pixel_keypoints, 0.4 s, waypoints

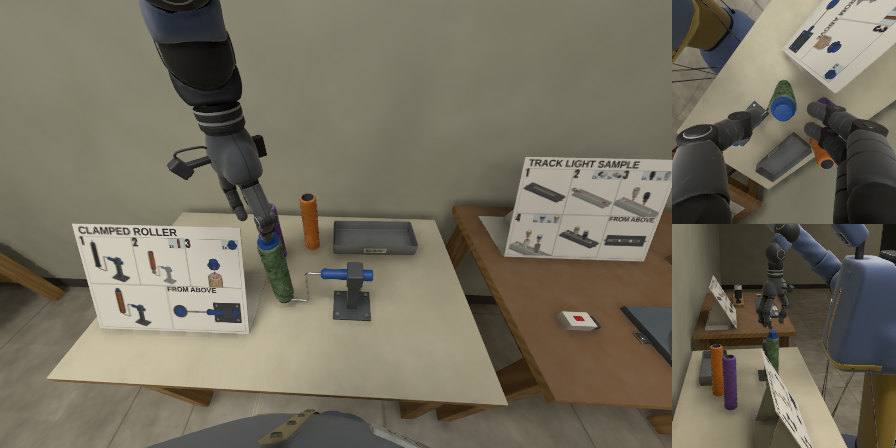R -156 -8 437, 1 72 69, -62 -54 57, 59, tips 0 -42 177, 15 39 178, -15 39 178. Camera 1387, 0 -72 -69

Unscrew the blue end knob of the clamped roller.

R406435556432528544415493547t500499500i500501500m500501500
